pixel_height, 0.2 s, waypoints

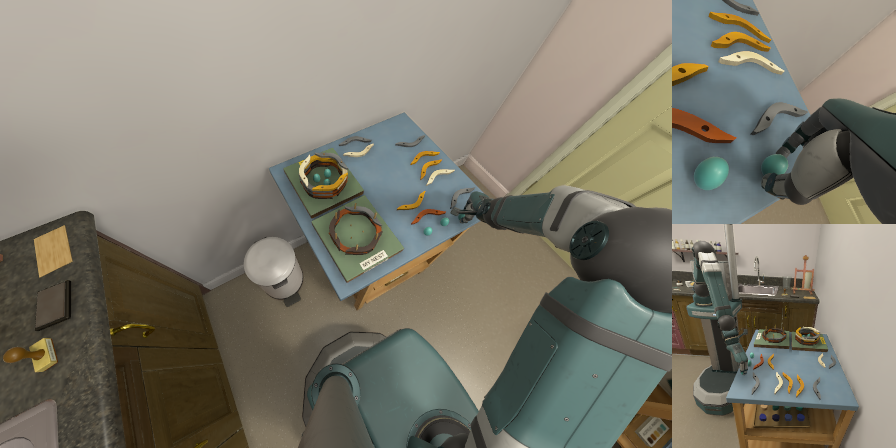R 416 717 395, -1 100 0, 41 1 91, 10, tips 15 29 124, 15 65 125, 6 43 69. Base. Head 62 63. Camera 740, 0 89 45, 100 0 0

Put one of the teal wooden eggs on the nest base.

R464212039500499500490t500503499i500497499m500500499 B500500500
